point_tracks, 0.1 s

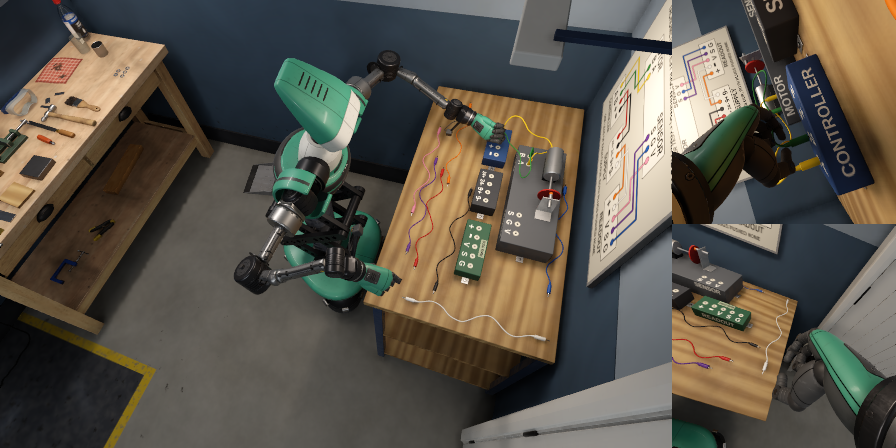R 142 154 1188, 23 17 96, 90 33 -28, 9, tips 17 30 106, 18 64 108, 6 43 74, -10 40 66, -22 39 59. L 659 -357 1579, 96 -2 29, -18 -82 55, 6, tips 18 -31 107, 19 -60 108, 6 -44 71, -9 -40 62, -21 -39 56. Base. Camera 1347, -11 -49 -86
0: (377.8, 272.7, 1.073)
1: (378.5, 273.2, 1.192)
2: (387.6, 276.8, 1.184)
3: (0.017, 0.030, 0.106)
4: (0.018, 0.064, 0.108)
5: (0.006, 0.043, 0.074)
6: (-0.010, 0.040, 0.066)
7: (-0.022, 0.039, 0.059)
10: (476.6, 130.8, 1.544)
11: (501.3, 130.0, 1.586)
12: (504.0, 134.5, 1.572)
13: (0.018, -0.031, 0.107)
14: (0.019, -0.060, 0.108)
15: (0.006, -0.044, 0.071)
16: (-0.009, -0.040, 0.062)
17: (-0.021, -0.039, 0.056)
base: (0.000, 0.000, 0.000)

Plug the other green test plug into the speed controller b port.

0: (377.9, 272.7, 1.073)
1: (378.5, 273.2, 1.192)
2: (387.7, 276.8, 1.184)
3: (0.017, 0.029, 0.106)
4: (0.017, 0.064, 0.108)
7: (-0.021, 0.039, 0.059)
10: (476.6, 130.8, 1.544)
11: (501.3, 129.9, 1.586)
12: (504.1, 134.6, 1.571)
14: (0.018, -0.062, 0.108)
15: (0.006, -0.044, 0.074)
16: (-0.010, -0.040, 0.065)
17: (-0.020, -0.039, 0.057)
